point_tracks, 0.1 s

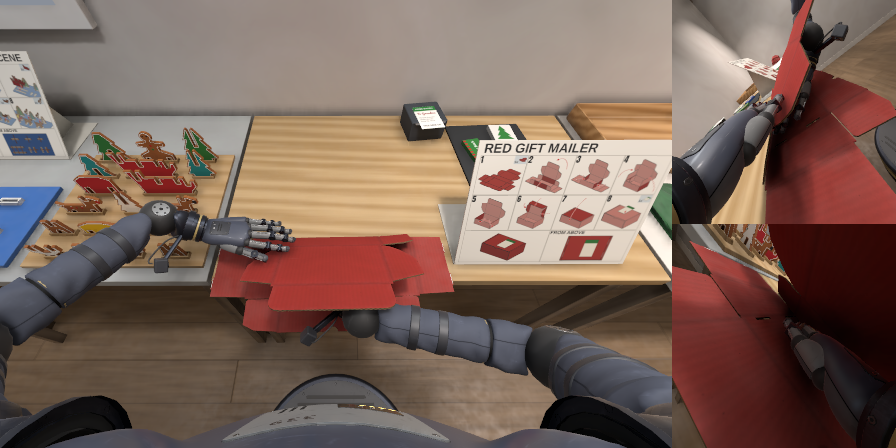R -45 156 729, -14 34 93, -49 -84 23, 30, tips 56 104 74, 27 143 97, 4 154 101, -18 144 98, -40 123 85. L -191 78 695, 38 53 76, -92 23 30, 27, tips 55 -105 74, 27 -141 100, 5 -153 101, -17 -145 97, -40 -121 87. Base. Head 0 56. Camera 1449, 0 -57 -82
0: (322.4, 276.6, 0.617)
1: (322.2, 293.1, 0.723)
2: (312.9, 275.7, 0.734)
3: (0.056, 0.104, 0.074)
4: (0.027, 0.143, 0.097)
5: (0.004, 0.154, 0.101)
6: (-0.018, 0.144, 0.098)
7: (-0.040, 0.123, 0.085)
10: (222.8, 230.2, 0.603)
11: (248.3, 257.1, 0.702)
12: (264.7, 253.3, 0.687)
13: (0.055, -0.105, 0.074)
14: (0.027, -0.141, 0.100)
15: (0.005, -0.153, 0.101)
16: (-0.017, -0.145, 0.097)
17: (-0.040, -0.121, 0.087)
base: (0.000, 0.000, 0.000)
head: (0.000, 0.969)

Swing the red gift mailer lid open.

0: (322.7, 277.5, 0.627)
1: (322.6, 293.8, 0.731)
2: (316.0, 281.7, 0.742)
4: (0.025, 0.139, 0.102)
5: (0.007, 0.142, 0.113)
6: (-0.017, 0.139, 0.104)
10: (223.6, 237.0, 0.607)
11: (248.3, 262.7, 0.706)
12: (265.3, 259.0, 0.691)
13: (0.059, -0.103, 0.074)
14: (0.027, -0.143, 0.097)
15: (0.005, -0.153, 0.102)
16: (-0.018, -0.144, 0.097)
17: (-0.040, -0.123, 0.084)
